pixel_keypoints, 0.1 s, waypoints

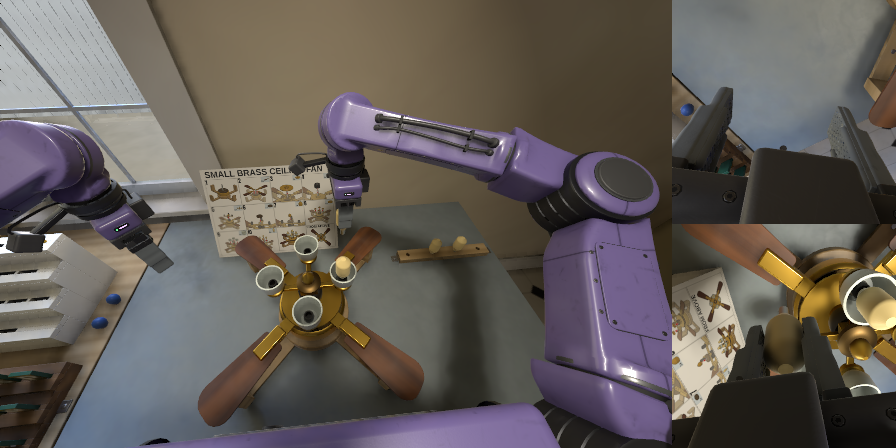R 17 -17 506, 0 67 75, 14 74 -66, 31. L -359 54 437, 0 66 75, 78 47 -42, 81. Base. Camera 672, 0 -67 -75

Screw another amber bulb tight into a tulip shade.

R465437486467494478475511499 L270474501328561501306520500 B500500500
